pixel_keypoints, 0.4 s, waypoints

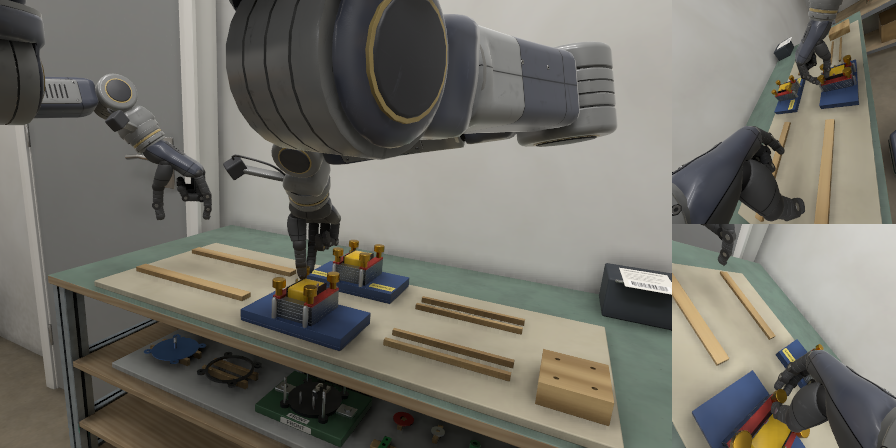R -53 70 728, -4 97 23, 11 -22 97, 15, tips 15 31 124, 24 61 126, 6 60 126, -10 40 66, -21 39 60. L -291 -21 839, -4 97 23, -98 1 -21, 46, tips 15 -5 125, 15 -88 126, 7 -43 74, -10 -40 66, -22 -39 60. Base. Camera 329, 4 -97 -23

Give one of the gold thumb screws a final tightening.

R469455499465565509468559490t504533485i497483493m499484491r500500496l501501496 L346387500331482500364482499t500500500i500500500m500500499r500500499l500500500 B500500500
